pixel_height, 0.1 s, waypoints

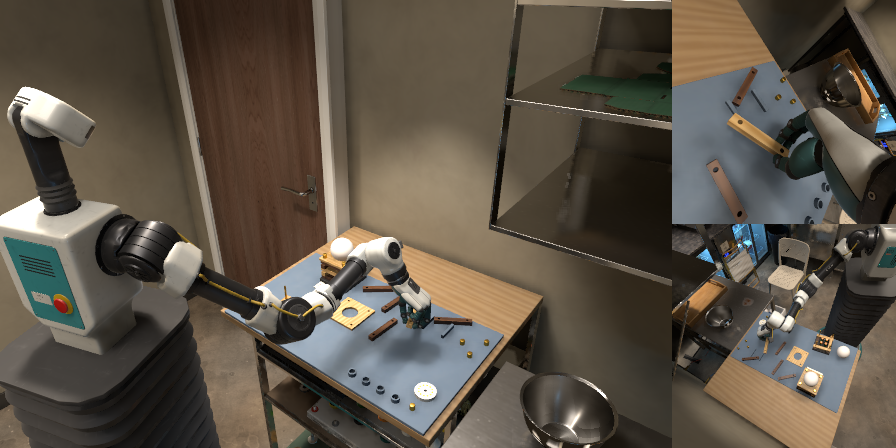R 162 895 1060, -16 99 -1, 94 15 -32, 12, tips 15 33 124, 23 60 125, 6 59 126, -10 40 59, -21 41 53. Base. Camera 983, -2 48 87, 100 5 0

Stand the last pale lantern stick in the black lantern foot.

R396310101504458519488t501510497i500496499m500494498r500501499l500501498 B499499500
